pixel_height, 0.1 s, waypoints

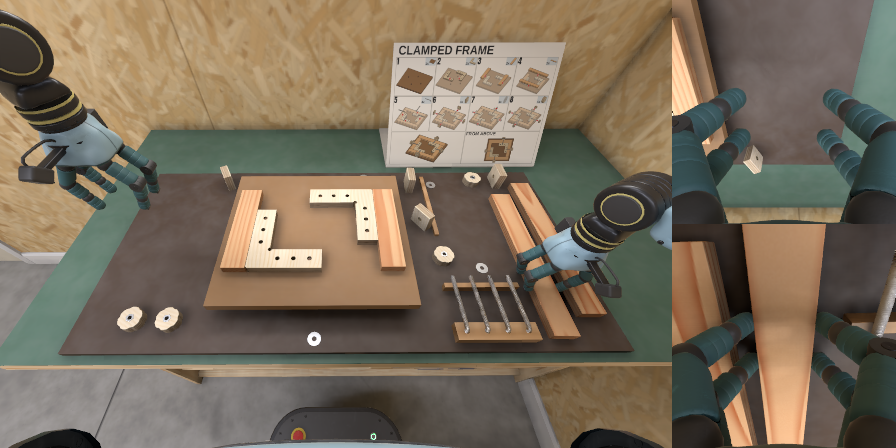R 404 496 253, 0 100 0, -100 0 2, 41, tips 19 -28 132, 19 29 131, -19 29 131, -19 -28 131. L -347 331 320, 0 100 0, -100 0 0, 57, tips 19 37 131, 19 -36 131, -19 -37 131, -19 36 131. Base. Head 0 52. Camera 528, 0 79 61, 100 0 0

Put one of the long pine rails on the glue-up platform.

R540277032500500500483t500524491i500465486m500465486r500534486 L124193196500500500501t500501499i500500500m500499500 B500500500 E504501
